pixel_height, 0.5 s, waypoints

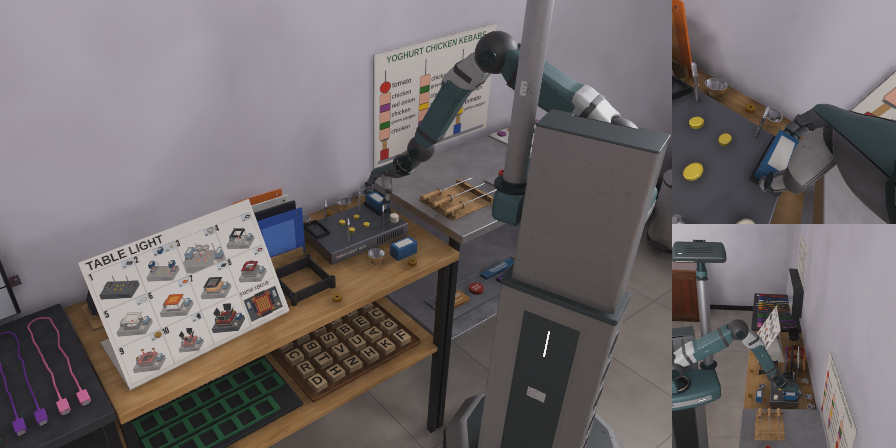R 93 959 1619, -23 96 -15, -54 1 84, 63, tips 15 6 124, 20 83 125, 4 84 124. Base. Camera 1033, -2 54 84, 100 3 0

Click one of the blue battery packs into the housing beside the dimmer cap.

R376199073499500498485t505559480i500465491m500481496 B500500500
